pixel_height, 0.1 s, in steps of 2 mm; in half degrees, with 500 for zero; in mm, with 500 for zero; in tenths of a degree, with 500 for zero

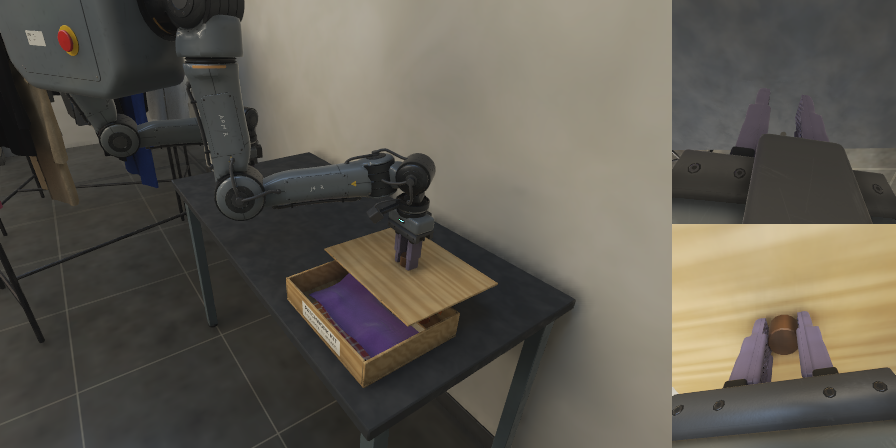R 162 518 771, 0 100 0, -52 0 85, 27. L -285 535 1276, -2 100 5, 31 5 -95, 28. Base. Camera 1402, 0 48 88, 100 -1 0

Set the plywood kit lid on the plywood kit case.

R395262443500500500473 L249178434 B500500500
